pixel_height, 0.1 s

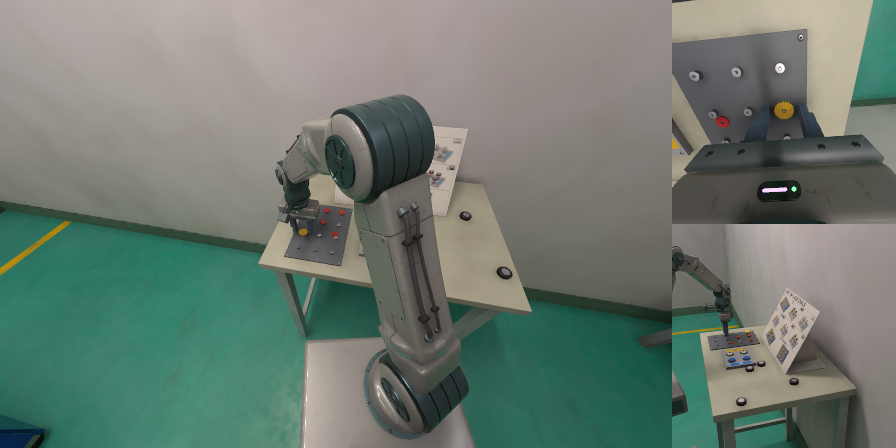R -108 555 475, 0 100 0, -98 0 19, 41. Base. Camera 582, 0 74 67, 100 0 0

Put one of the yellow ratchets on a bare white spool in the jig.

R302229027500500500482 B500500500
